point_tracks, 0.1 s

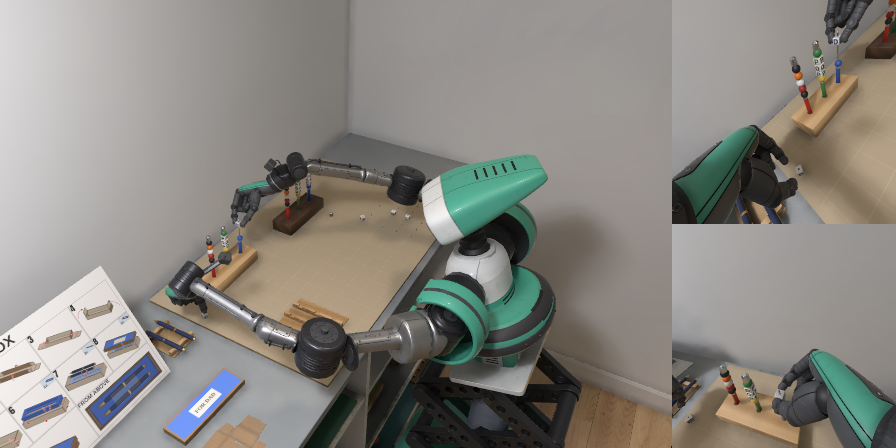R -267 -8 1614, -33 94 0, -86 -31 40, 2, tips 15 34 125, 16 59 126, 7 44 69, -10 41 60, -22 40 55. L -343 203 1465, 17 72 67, 61 46 -65, 11, tips 16 -28 124, 15 -65 126, 7 -43 74, -10 -40 66, -21 -39 60. Base. Camera 1092, 1 -81 -58
0: (253.1, 179.1, 1.613)
1: (241.8, 221.2, 1.609)
2: (235.4, 218.7, 1.618)
3: (0.015, 0.034, 0.125)
4: (0.016, 0.059, 0.126)
5: (0.007, 0.044, 0.069)
6: (-0.010, 0.041, 0.060)
7: (-0.022, 0.040, 0.055)
10: (182.4, 272.2, 1.384)
11: (201.7, 307.3, 1.455)
12: (196.0, 300.4, 1.475)
13: (0.016, -0.028, 0.124)
14: (0.015, -0.065, 0.126)
15: (0.007, -0.043, 0.074)
16: (-0.010, -0.040, 0.066)
17: (-0.021, -0.039, 0.060)
base: (0.000, 0.000, 0.000)

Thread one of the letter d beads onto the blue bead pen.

0: (253.2, 186.2, 1.628)
1: (241.8, 227.7, 1.624)
2: (236.1, 225.5, 1.632)
3: (0.015, 0.039, 0.123)
4: (0.016, 0.055, 0.124)
5: (0.007, 0.044, 0.068)
7: (-0.021, 0.040, 0.055)
10: (182.4, 272.2, 1.385)
11: (201.7, 307.2, 1.455)
12: (196.0, 300.4, 1.476)
16: (-0.010, -0.040, 0.065)
